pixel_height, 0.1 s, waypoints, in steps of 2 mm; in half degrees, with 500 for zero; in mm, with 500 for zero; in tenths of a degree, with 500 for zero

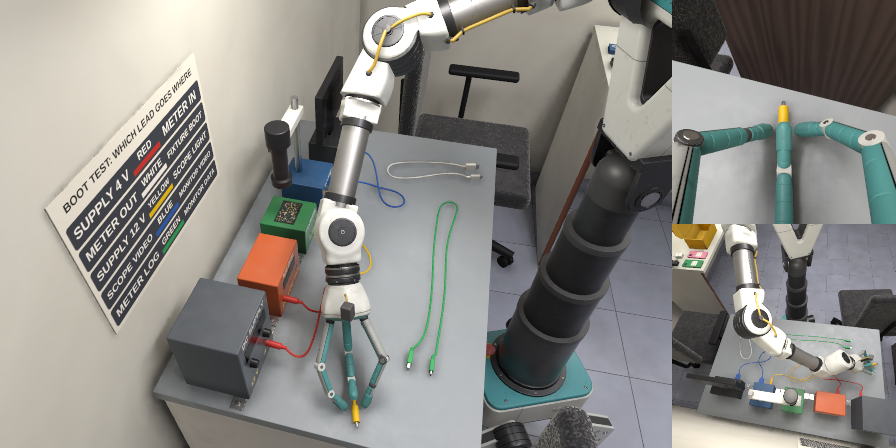R 31 831 391, 9 72 -69, -88 38 29, 28, tips 0 -20 199, 18 9 199, 18 -10 179. Base. Camera 1635, 0 71 70, 100 0 0

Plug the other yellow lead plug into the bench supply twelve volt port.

R352399401500500500499t500500500i496504501m500500500 B500500500
